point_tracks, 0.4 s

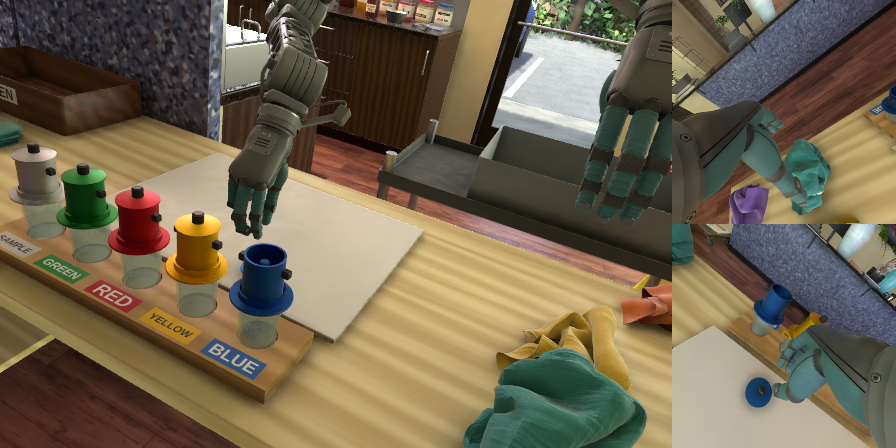R -114 -2 722, -16 85 50, -36 42 -84, 25, tips 15 27 124, 24 67 125, 6 67 125, -10 40 66. L 241 -41 452, -15 86 49, 44 -38 81, 96, tips 15 12 123, 21 -106 124, 4 -106 125, -13 -107 122. Camera 471, 15 -86 -49
0: (265.6, 146.6, 0.663)
1: (265.5, 215.8, 0.741)
2: (250.7, 228.3, 0.704)
3: (0.015, 0.027, 0.124)
4: (0.024, 0.067, 0.125)
5: (0.006, 0.067, 0.125)
6: (-0.010, 0.040, 0.066)
10: (655.4, 45.1, 0.394)
11: (594.6, 161.6, 0.499)
12: (593.5, 200.7, 0.405)
13: (0.015, 0.012, 0.123)
14: (0.021, -0.106, 0.124)
15: (0.004, -0.106, 0.125)
16: (-0.013, -0.107, 0.122)

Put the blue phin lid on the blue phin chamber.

0: (263.9, 175.9, 0.688)
1: (264.4, 240.0, 0.766)
2: (250.2, 253.3, 0.729)
10: (655.4, 44.7, 0.393)
11: (594.6, 161.3, 0.499)
12: (593.5, 200.3, 0.405)
